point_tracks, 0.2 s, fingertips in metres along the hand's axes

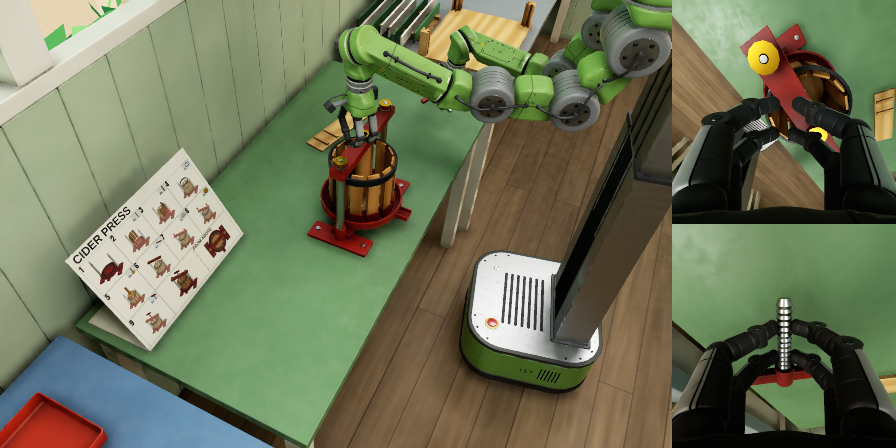R 363 -416 1979, -12 57 81, -76 47 -44, 8, tips 18 -11 146, 18 13 146, -18 12 145, -18 -12 145. L 52 -211 1429, -1 68 73, -48 -64 59, 11, tips 18 15 144, 18 -12 143, -18 -12 143, -18 12 143. Base. Camera 1228, 0 -68 -73
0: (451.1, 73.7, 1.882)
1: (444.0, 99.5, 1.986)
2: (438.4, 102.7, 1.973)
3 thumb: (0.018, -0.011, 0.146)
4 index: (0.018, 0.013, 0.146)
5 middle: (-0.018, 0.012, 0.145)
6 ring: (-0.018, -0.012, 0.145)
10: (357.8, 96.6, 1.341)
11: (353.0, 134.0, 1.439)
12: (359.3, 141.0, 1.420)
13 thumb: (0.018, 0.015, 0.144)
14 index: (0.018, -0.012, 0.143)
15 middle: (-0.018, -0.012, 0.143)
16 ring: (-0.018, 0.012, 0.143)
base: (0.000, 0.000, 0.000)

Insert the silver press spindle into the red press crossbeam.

0: (455.5, 79.1, 1.815)
1: (441.5, 100.3, 1.925)
2: (437.4, 102.6, 1.916)
3 thumb: (0.018, 0.019, 0.127)
4 index: (0.018, -0.030, 0.116)
5 middle: (-0.018, -0.029, 0.116)
6 ring: (-0.018, 0.028, 0.116)
10: (376.2, 84.5, 1.374)
11: (368.5, 120.1, 1.476)
12: (378.7, 130.3, 1.448)
13 thumb: (0.019, 0.022, 0.146)
14 index: (0.018, -0.022, 0.146)
15 middle: (-0.018, -0.022, 0.146)
16 ring: (-0.018, 0.022, 0.146)
